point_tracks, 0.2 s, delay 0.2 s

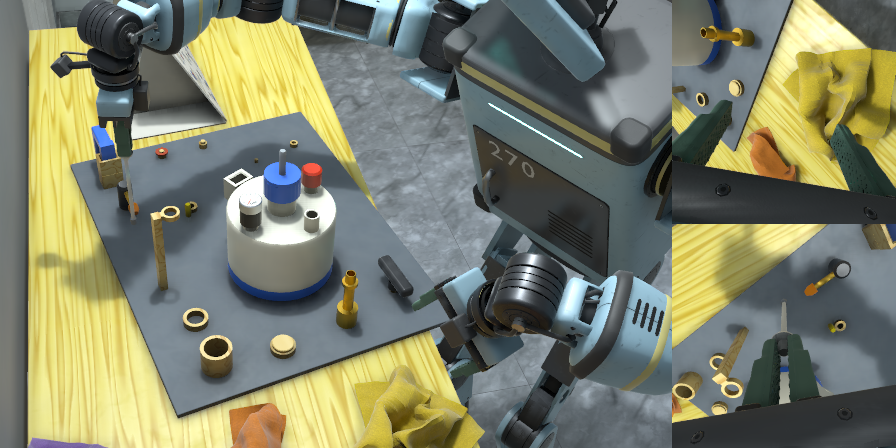R -336 -125 1402, -6 74 67, -5 -67 74, 9. L 140 149 1168, -37 34 86, 49 86 -13, 90. Base. Camera 1911, 6 -74 -67
0: (115.9, 80.2, 1.321)
1: (122.5, 150.0, 1.391)
2: (124.8, 138.9, 1.412)
10: (487.8, 312.4, 1.064)
11: (461.8, 372.1, 1.161)
12: (419.5, 299.3, 1.175)
base: (0.000, 0.000, 0.000)

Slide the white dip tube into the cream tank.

0: (151.2, 45.1, 1.263)
1: (156.8, 119.3, 1.334)
2: (157.9, 109.2, 1.353)
10: (487.9, 312.4, 1.064)
11: (461.9, 372.1, 1.161)
12: (419.6, 299.3, 1.175)
